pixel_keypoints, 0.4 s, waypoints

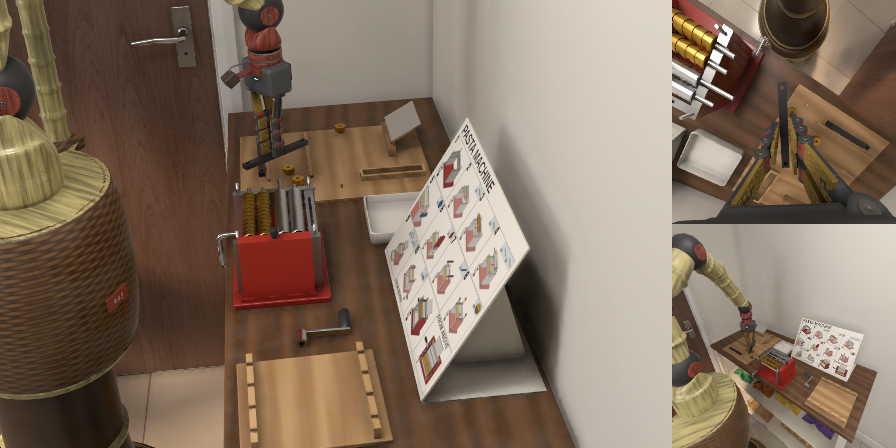R -122 -154 1947, 5 84 54, -63 -39 67, 13. Base. Camera 1026, -5 -85 -52

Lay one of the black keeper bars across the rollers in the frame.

R428304449435397450432387451 B500500500
